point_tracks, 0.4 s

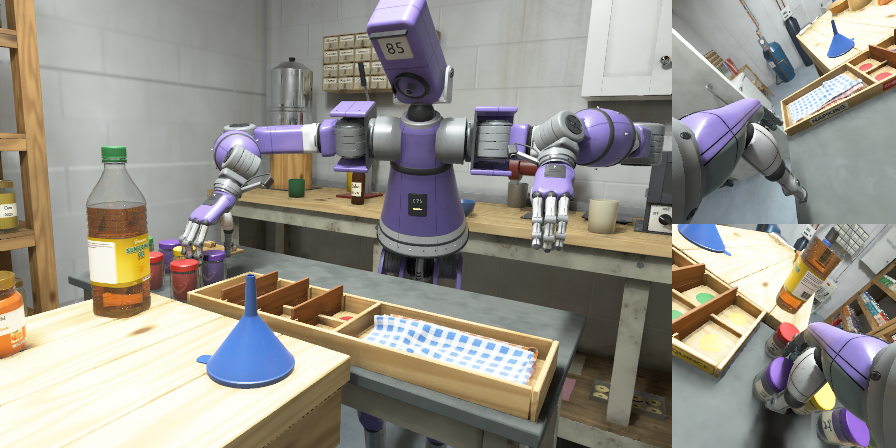R -267 69 1036, -3 98 18, -55 14 -83, 69, tips 15 5 124, 21 89 126, 4 88 125, -12 89 121. L 360 28 842, -6 99 10, 39 -7 92, 96, tips 15 12 123, 21 -106 124, 4 -106 125, -12 -107 121. Base. Camera 333, 3 -98 -18
0: (211.1, 199.8, 1.015)
1: (227.1, 250.9, 1.073)
2: (196.0, 258.7, 1.000)
3: (0.015, 0.005, 0.124)
4: (0.021, 0.089, 0.126)
5: (0.004, 0.088, 0.125)
6: (-0.012, 0.089, 0.121)
10: (546.2, 170.2, 0.830)
11: (539.0, 235.5, 0.896)
12: (539.5, 242.2, 0.789)
13: (0.015, 0.012, 0.123)
14: (0.021, -0.106, 0.124)
15: (0.004, -0.106, 0.125)
16: (-0.012, -0.107, 0.121)
base: (0.000, 0.000, 0.000)

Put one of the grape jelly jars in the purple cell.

0: (211.2, 199.6, 1.015)
1: (225.2, 251.2, 1.068)
2: (198.3, 258.0, 1.004)
3: (0.015, 0.012, 0.124)
4: (0.021, 0.085, 0.126)
5: (0.004, 0.083, 0.125)
6: (-0.012, 0.084, 0.121)
15: (0.004, -0.107, 0.125)
